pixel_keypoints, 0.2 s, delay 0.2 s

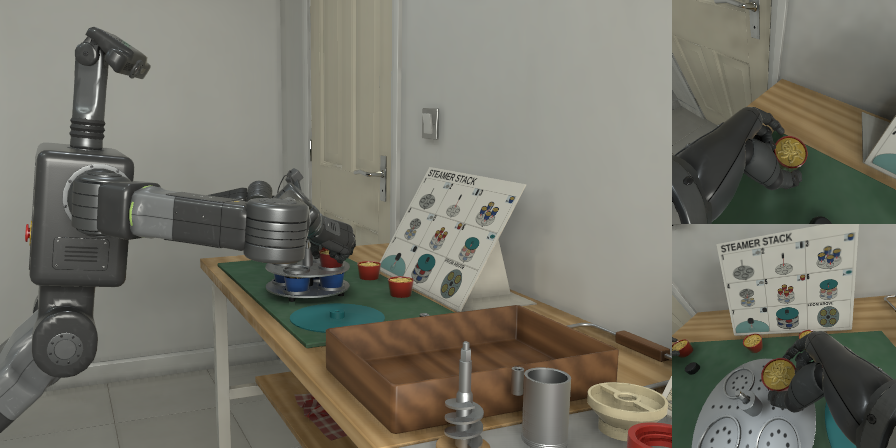R -8 66 1593, -9 59 80, 99 -2 13, 34, tips 15 13 124, 15 78 125, 6 45 63, -10 43 56, -22 42 51. L -30 50 1986, 64 76 -16, -41 15 -90, 43, tips 15 -7 124, 15 -87 125, 6 -43 74, -10 -40 66, -21 -39 59. Base. Camera 443, 0 -99 -17

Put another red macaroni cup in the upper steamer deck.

R501496500482544500508543500t500497500i500503500m500500500r500500500l500500500 L463483499488534505493530494t500492500i500510500m500500500l499500499 B500500500
